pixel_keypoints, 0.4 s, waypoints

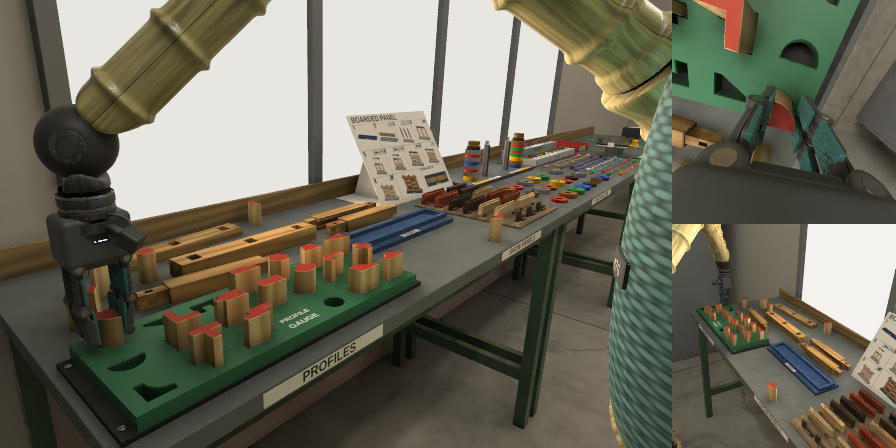R -302 126 600, -1 96 29, -68 21 -71, 31. Base. Camera 354, 1 -96 -29

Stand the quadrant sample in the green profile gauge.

R257514502294630511243657493 B500500500
